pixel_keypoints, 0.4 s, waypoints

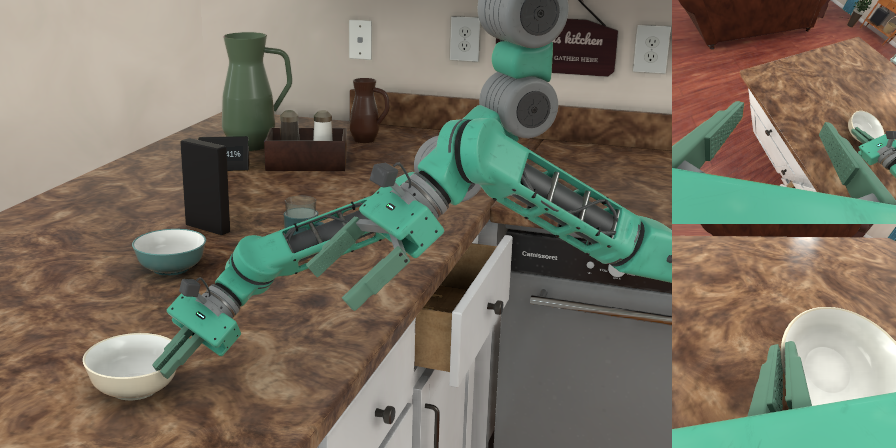R -284 240 1523, -61 71 -36, -79 -48 39, 6. L 0 71 1208, -73 68 -10, -41 -31 86, 104. Base. Camera 798, -1 -94 -34

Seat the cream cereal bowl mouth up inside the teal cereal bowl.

R371556499322638505314628505 L567486500 B500500500
